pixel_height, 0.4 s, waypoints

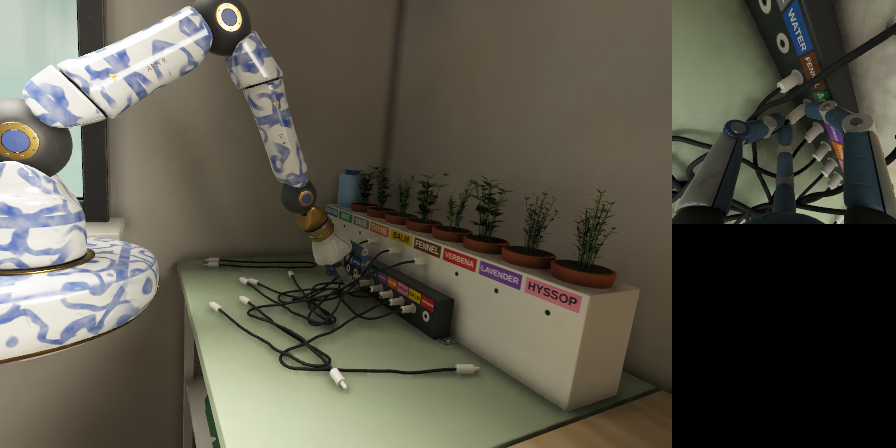R 62 279 854, 52 78 34, 79 -29 -54, 20, tips 0 -8 146, 31 18 147, -7 6 146. Base. Camera 321, 1 17 99, 100 -8 0

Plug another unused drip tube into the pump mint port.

R354281040512505479485t500504498i500500500m505495496 B500500500
